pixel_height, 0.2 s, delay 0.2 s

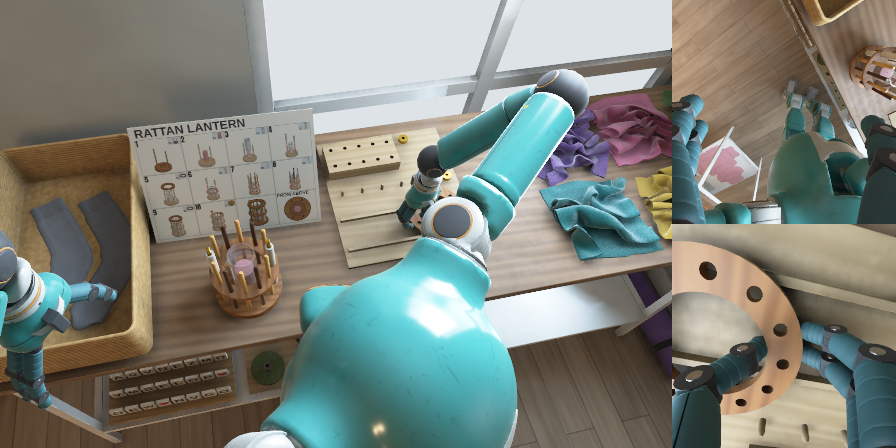R 246 1131 713, 0 100 0, -88 0 -48, 24, tips 0 -20 146, 12 21 147, -12 20 147. L -317 666 219, 0 100 1, 39 -1 92, 126, tips 0 75 145, 12 -74 147, -12 -74 147. Base. Camera 1162, 3 85 52, 100 -4 0

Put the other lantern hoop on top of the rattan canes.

R415214045500500500482t500523490i500483494m500481493 B500500500
